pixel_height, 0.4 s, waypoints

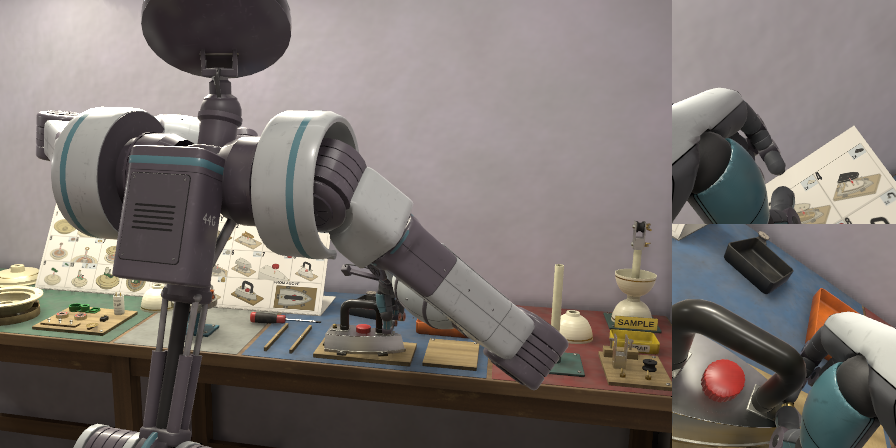R 140 618 1688, 2 100 -2, 34 1 94, 0, tips 24 45 133, 27 71 136, 9 54 81. L -162 334 2026, 11 93 35, -29 37 -88, 5, tips 25 -40 134, 26 -77 136, 9 -54 92. Base. Camera 677, 0 20 98, 100 0 0

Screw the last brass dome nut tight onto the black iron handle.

R391331060500423502500t502516492i503484491m499501505 L279198344499501499499t500501500i500500500m500500499 B500500500
